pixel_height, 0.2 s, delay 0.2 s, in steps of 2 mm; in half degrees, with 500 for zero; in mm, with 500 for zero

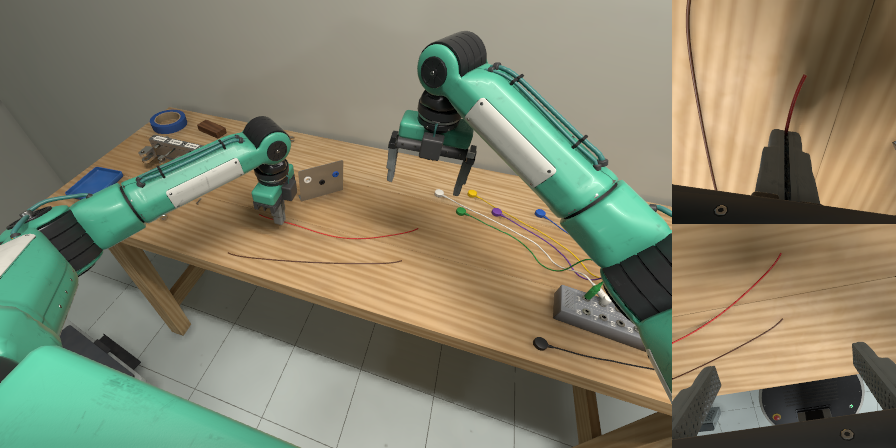R 160 410 488, 0 100 0, 94 0 -33, 110. L -131 577 555, -1 100 0, 30 0 95, 2. Camera 1430, 0 73 68, 100 0 0

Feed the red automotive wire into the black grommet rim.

R423180511500500500500 L305209429500534500498
